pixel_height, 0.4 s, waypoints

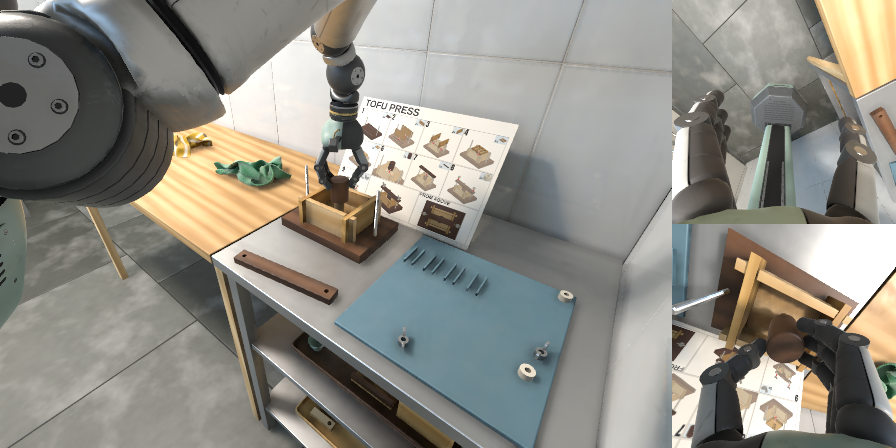R 12 343 704, -3 100 1, -99 -3 15, 40, tips 0 -28 145, 23 23 146, 0 29 147, -23 23 146. L -498 295 584, 0 100 0, 97 0 22, 126, tips 0 76 145, 23 -74 147, 0 -74 147, -23 -74 147. Base. Camera 483, 0 55 83, 100 0 0

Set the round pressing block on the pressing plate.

R339188118500501501485t500502500i500500500m500495499r500501500 L082183189500500500500 B500500500
